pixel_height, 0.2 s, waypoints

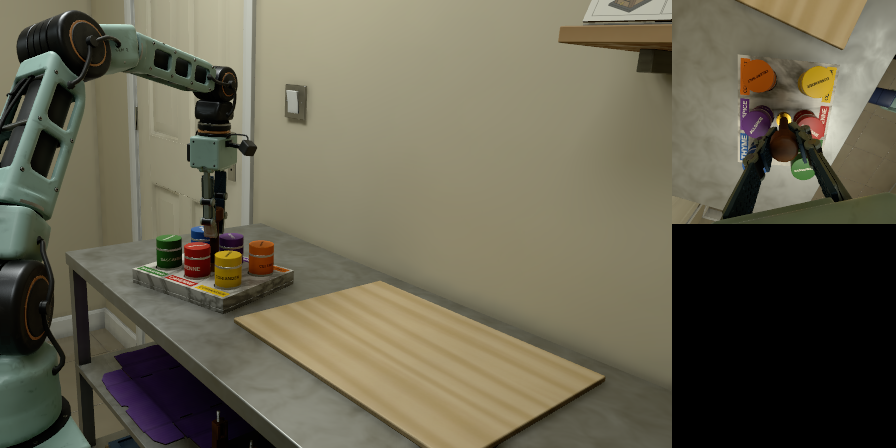R -229 325 1178, 0 100 0, -23 0 -97, 29. Base. Camera 450, 1 25 97, 100 -5 0

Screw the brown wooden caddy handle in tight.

R213224126501525499486 B500500500
